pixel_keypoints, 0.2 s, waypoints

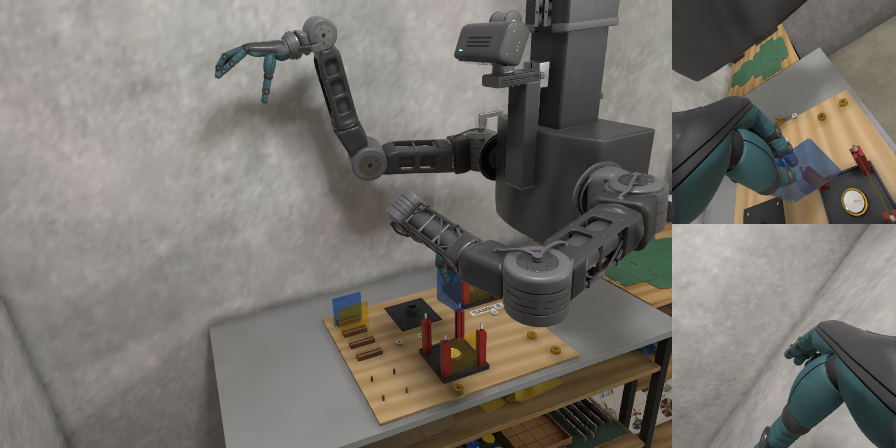R -219 -324 1114, -49 84 22, -84 -39 -38, 96, tips 15 -12 123, 21 106 124, 4 106 125, -13 107 122. L 272 127 1137, 10 91 40, -88 26 -39, 0, tips 15 -39 124, 23 -53 125, 6 -53 125, -10 -42 56. Base. Camera 830, -10 -91 -39

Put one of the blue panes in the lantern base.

R430223500 L624512493619581494627578492t501487495i498507497m500506497r500500500 B500500500
